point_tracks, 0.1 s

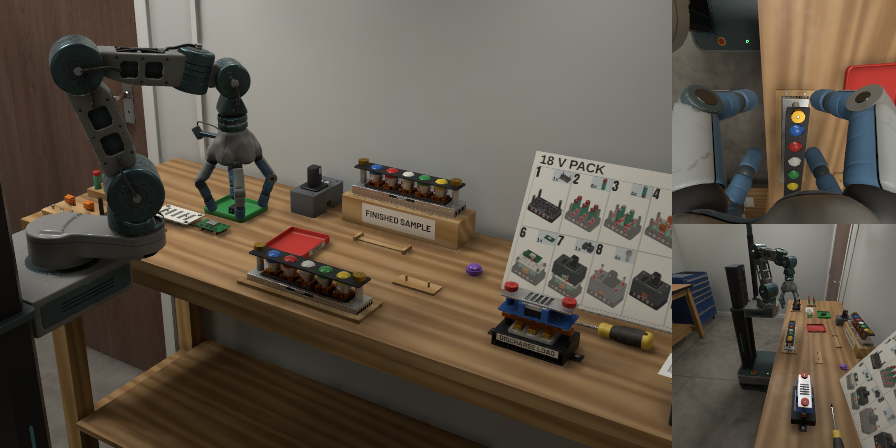R -204 -46 1840, 1 92 40, 98 -9 18, 83, tips 0 -51 157, 51 0 157, 0 51 157, -51 0 157. Base. Camera 875, 0 -92 -40
0: (233.2, 145.7, 1.792)
1: (211.5, 202.9, 1.831)
2: (261.1, 198.7, 1.850)
3: (0.000, -0.051, 0.157)
4: (0.051, 0.000, 0.157)
5: (0.000, 0.051, 0.157)
6: (-0.051, 0.000, 0.157)
base: (0.000, 0.000, 0.000)

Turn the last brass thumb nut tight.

0: (226.3, 139.9, 1.785)
1: (204.1, 197.9, 1.821)
2: (253.9, 192.9, 1.846)
